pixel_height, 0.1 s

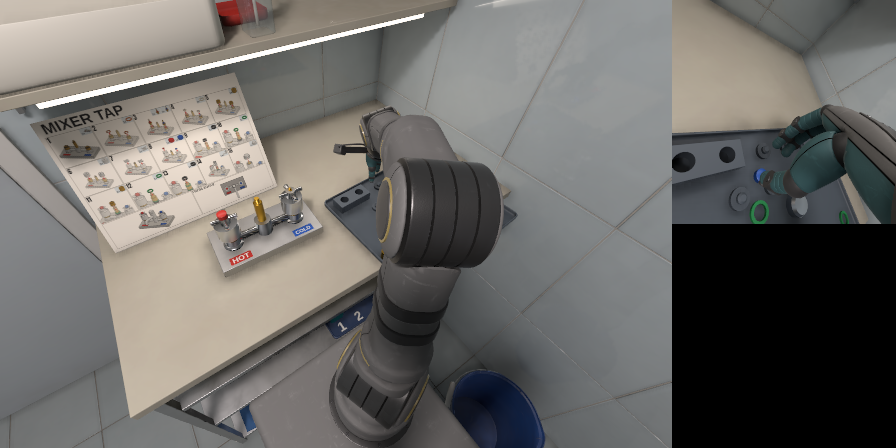R 91 485 573, -1 100 -1, 24 1 97, 27, tips 13 19 104, 20 59 106, 5 59 105. Base. Head -34 50. Camera 592, 0 76 64, 100 0 0

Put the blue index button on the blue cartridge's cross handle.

R383179071501521499500t500500500i500500500m500500500 B500500500 E499500
